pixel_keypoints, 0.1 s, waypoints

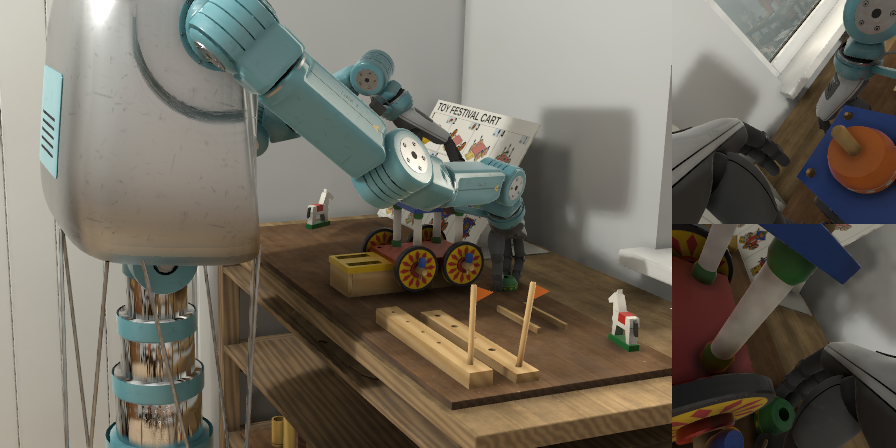R 295 98 1874, -2 97 23, 46 -20 87, 37, tips 15 21 124, 21 73 125, 4 73 125. L 169 -77 1936, -1 97 23, -100 1 -9, 66, tips 15 -6 124, 21 -87 125, 4 -87 125. Base. Camera 1307, 2 -97 -23

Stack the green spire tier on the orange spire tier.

R668484500661588504670580497t502515497i500490498m500496499 L593337500567436500617435500t500501501i500500500m500500500 B500499500
